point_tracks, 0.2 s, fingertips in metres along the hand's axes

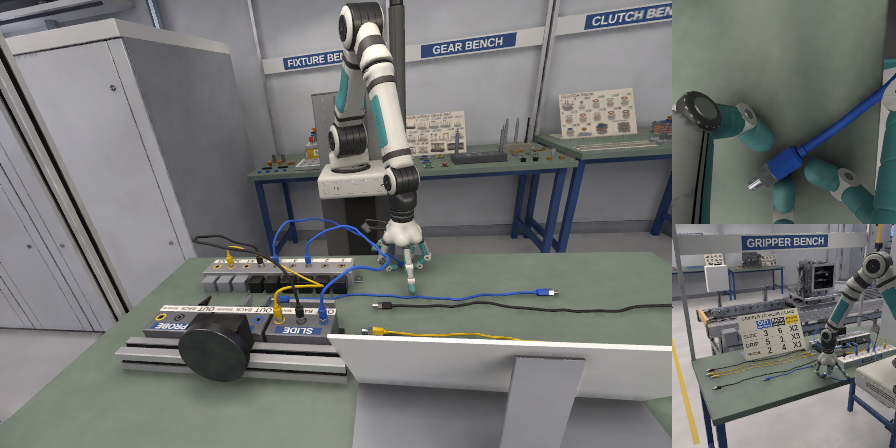R 186 121 842, 11 91 41, 95 -22 23, 33, tips 0 -25 132, 112 -36 130, 14 20 132, -14 19 133, -113 -37 129. Base. Camera 473, -11 -91 -41
0: (401.4, 227.6, 0.793)
1: (393.6, 269.0, 0.836)
2: (410.7, 264.3, 0.849)
3 thumb: (0.000, -0.025, 0.132)
4 index: (0.112, -0.036, 0.130)
5 middle: (0.014, 0.020, 0.132)
6 ring: (-0.014, 0.019, 0.133)
7 little: (-0.113, -0.037, 0.129)
base: (0.000, 0.000, 0.000)

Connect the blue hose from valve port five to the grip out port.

0: (401.5, 227.6, 0.793)
1: (393.6, 269.0, 0.836)
2: (410.7, 264.3, 0.848)
4 index: (0.114, -0.036, 0.129)
7 little: (-0.113, -0.036, 0.129)
